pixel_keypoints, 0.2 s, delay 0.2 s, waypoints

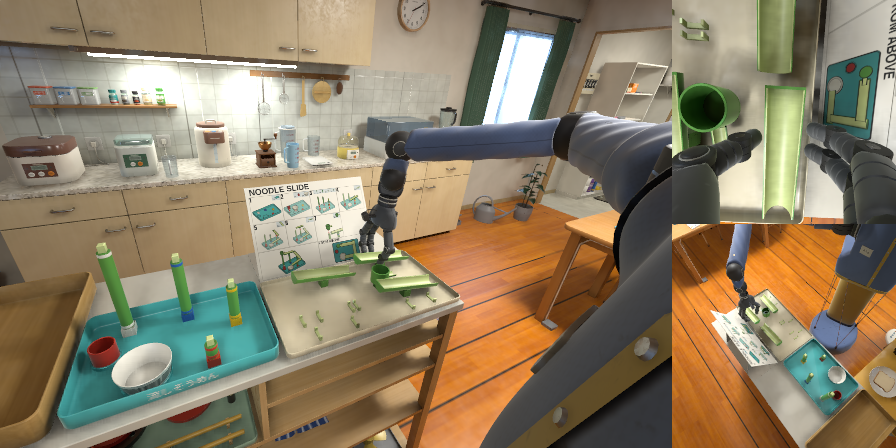R 129 100 1021, -17 91 38, -43 -42 80, 56, tips 0 -40 177, 15 38 178, -15 39 178. Base. Camera 595, 5 -90 -44

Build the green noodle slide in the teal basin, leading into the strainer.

R545498504544556499530538507t500500500i500501500m500500500 B500500500
